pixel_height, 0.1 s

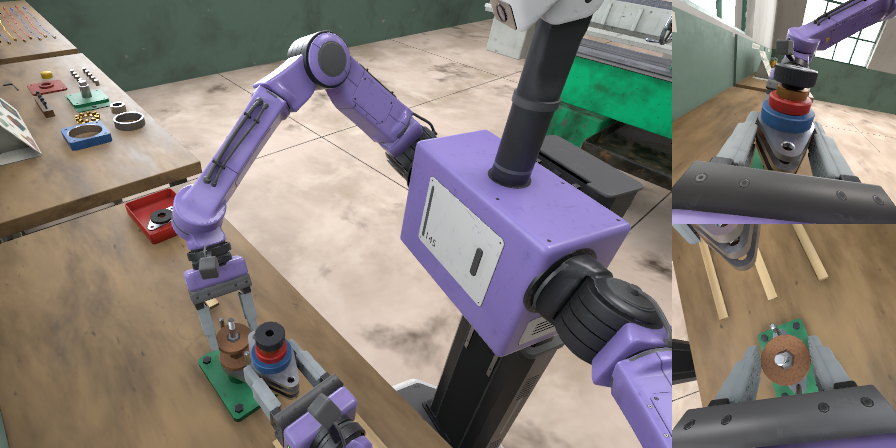R -145 588 444, 27 82 -50, -88 1 -47, 58. L -64 521 345, -64 0 77, 77 0 64, 58. Base. Camera 718, 3 62 79, 100 -4 0

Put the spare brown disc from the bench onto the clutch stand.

R233335126500500500490 L273362200500500500490 B500500500
